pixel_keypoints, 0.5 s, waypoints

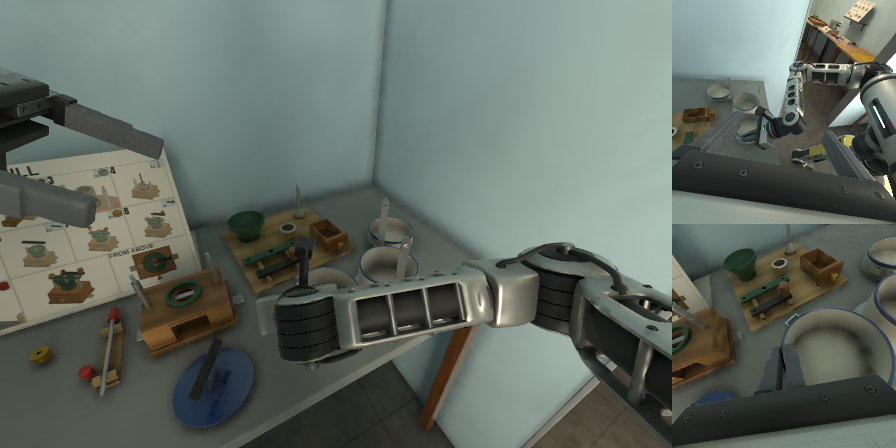R -73 131 486, -21 13 97, 96 -15 22, 6. L -175 -44 219, 87 31 38, 16 56 -82, 110. Base. Head -4 34. Camera 460, 0 -83 -56

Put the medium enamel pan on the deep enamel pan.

R461451319473476379485478362 L102308498 B500500500
